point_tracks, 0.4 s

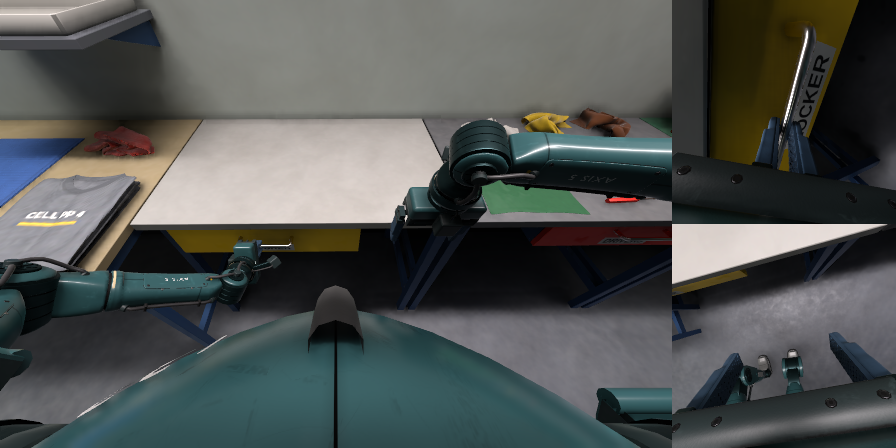R 171 20 471, 0 50 87, 100 0 0, 103. L -237 69 733, -1 -34 94, 1 94 34, 12. Base. Head 0 50. Camera 1308, 0 -64 -77
0: (447.0, 196.9, 0.367)
1: (390.8, 233.2, 0.471)
2: (453.5, 232.9, 0.471)
10: (243.6, 265.5, 0.621)
11: (257.9, 250.3, 0.739)
12: (256.7, 240.8, 0.728)
base: (0.000, 0.000, 0.000)
head: (-0.001, 0.872)

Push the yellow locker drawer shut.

0: (447.5, 197.1, 0.366)
1: (391.0, 233.4, 0.470)
2: (453.8, 233.1, 0.471)
10: (244.3, 262.4, 0.623)
11: (258.4, 246.9, 0.740)
12: (257.2, 238.1, 0.730)
